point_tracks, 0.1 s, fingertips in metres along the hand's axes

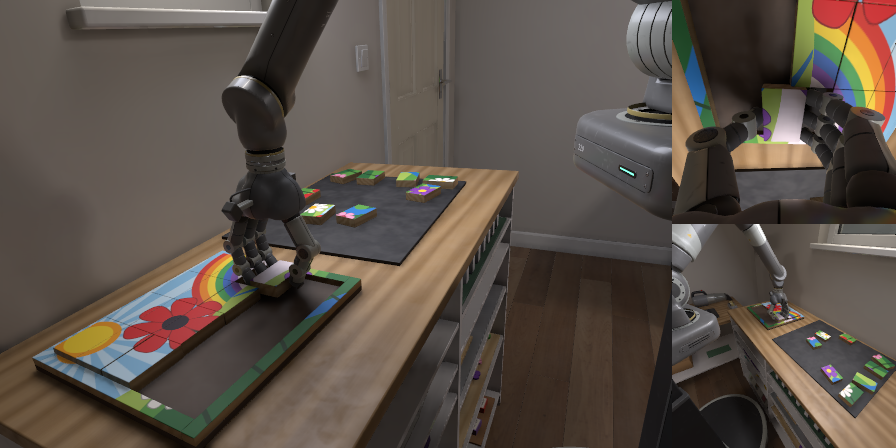R -98 77 771, 5 93 38, -86 -15 48, 48, tips 0 -38 175, 30 34 178, 0 33 178, -30 33 178. Base. Camera 385, -8 -93 -36
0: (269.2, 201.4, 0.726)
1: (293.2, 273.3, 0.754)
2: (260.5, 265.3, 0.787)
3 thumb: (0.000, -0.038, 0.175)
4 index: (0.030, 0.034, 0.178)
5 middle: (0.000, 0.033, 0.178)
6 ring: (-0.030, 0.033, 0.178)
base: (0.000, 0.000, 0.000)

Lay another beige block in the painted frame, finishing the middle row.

0: (269.4, 205.8, 0.728)
1: (289.7, 276.4, 0.761)
2: (264.1, 269.9, 0.786)
3 thumb: (0.000, -0.013, 0.168)
4 index: (0.030, 0.021, 0.175)
5 middle: (0.000, 0.020, 0.174)
6 ring: (-0.030, 0.020, 0.175)
